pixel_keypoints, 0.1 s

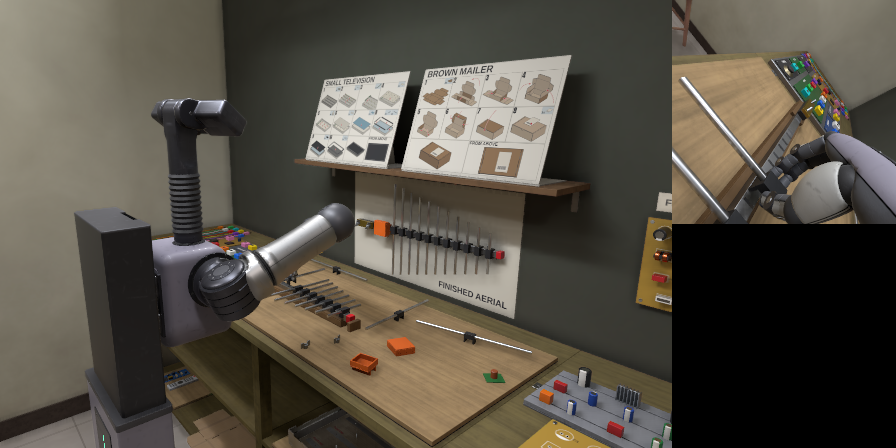R -142 165 1469, -1 96 27, -64 -22 74, 11, tips 13 27 104, 19 51 105, 5 51 105, -9 36 47. Base. Camera 572, 0 -98 -22

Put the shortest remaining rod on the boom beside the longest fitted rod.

R454527502456582505453579499t501516495i499491497m500493497r500499501
